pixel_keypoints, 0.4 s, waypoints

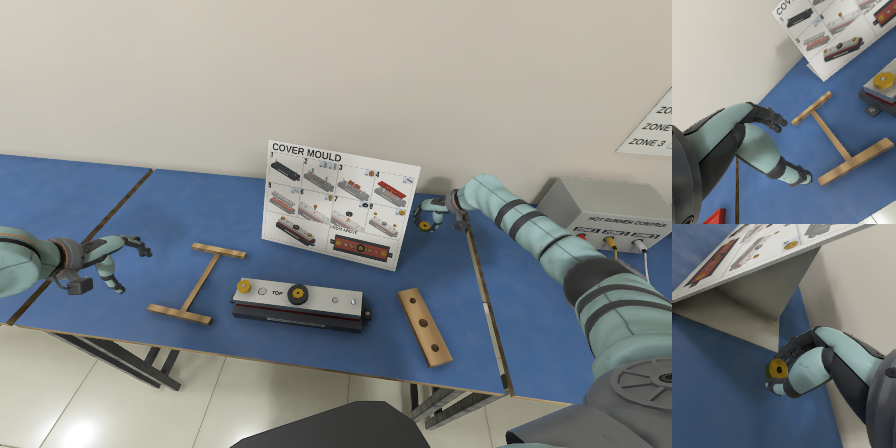R 253 4 804, -2 67 74, -73 -52 45, 25, tips 13 19 104, 20 56 105, 6 55 105. L -401 91 554, 4 65 76, -12 76 -64, 70, tips 13 2 104, 20 -81 105, 5 -81 106. Base. Head -16 45. Camera 649, 1 -67 -74

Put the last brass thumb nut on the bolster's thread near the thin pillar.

R608485386601536406589530394t501511498i499494499m500495498 L254510500t500500500i500499500m500500500 B500500500
